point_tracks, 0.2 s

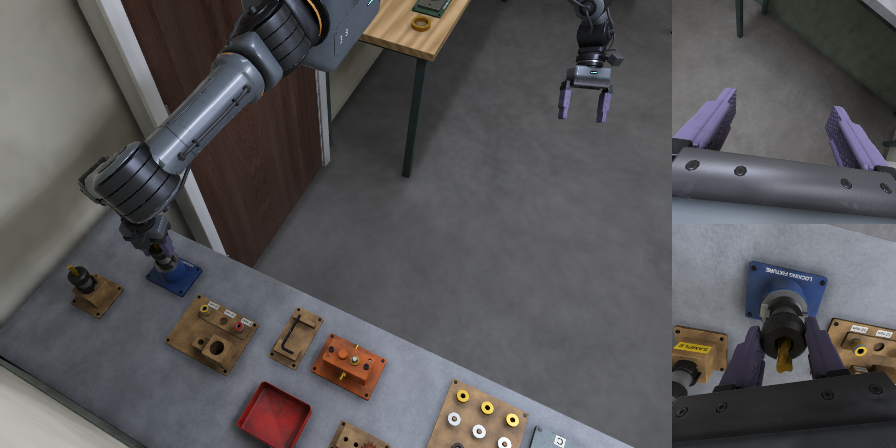R -430 63 1215, 2 55 83, 100 6 -7, 43. L 646 -283 1313, -8 99 15, -100 -7 -7, 94. Base. Camera 2018, -3 -55 -83
0: (140.7, 221.6, 1.115)
1: (145.3, 248.1, 1.217)
2: (170.5, 249.8, 1.213)
10: (588.2, 67.9, 1.295)
11: (560.1, 113.3, 1.309)
12: (601.9, 117.0, 1.317)
base: (0.000, 0.000, 0.000)

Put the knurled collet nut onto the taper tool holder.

0: (140.5, 221.3, 1.115)
1: (149.4, 244.2, 1.223)
2: (166.2, 253.2, 1.208)
10: (588.1, 67.9, 1.295)
11: (560.0, 113.2, 1.310)
12: (601.8, 117.0, 1.317)
